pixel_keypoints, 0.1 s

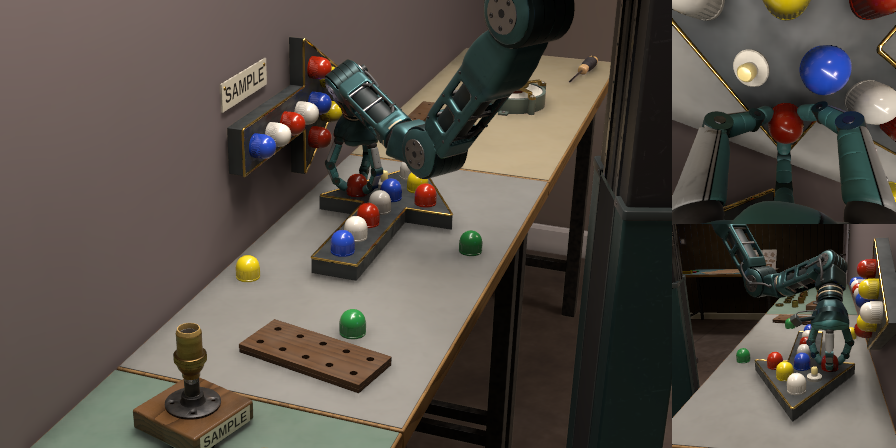R 44 -81 2238, 0 91 41, -37 38 -85, 34, tips 0 -22 151, 23 13 151, -24 14 151. Base. Camera 887, 0 -91 -41

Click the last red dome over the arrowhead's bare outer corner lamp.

R522352500527430501515445499t500499500i501500500m499500500 B500500500
